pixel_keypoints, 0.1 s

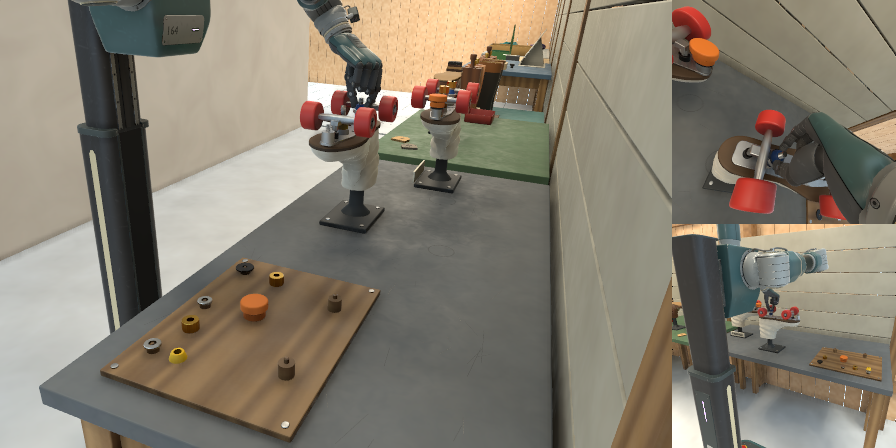R 53 -256 1063, -5 92 39, 83 26 -50, 6, tips 15 32 124, 16 61 125, 7 45 63, -10 43 55, -22 42 51. Base. Camera 1199, 5 -92 -40

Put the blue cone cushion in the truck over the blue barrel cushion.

R528229500518317501530320498t500498500i500502500m500500500r500500500l501499500 B500500500
